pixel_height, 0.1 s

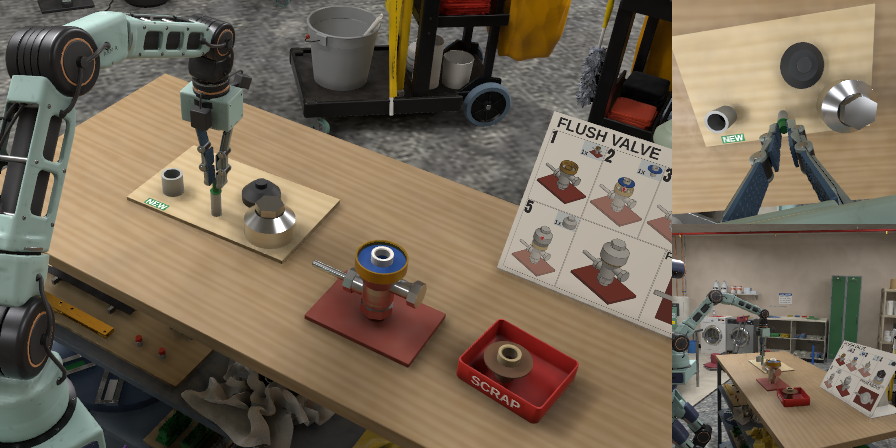R -180 937 1309, 0 100 -1, 93 0 -37, 12. Base. Camera 1038, 3 62 78, 100 -5 0

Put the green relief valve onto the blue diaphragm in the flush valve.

R214172106500500500495 B500500500
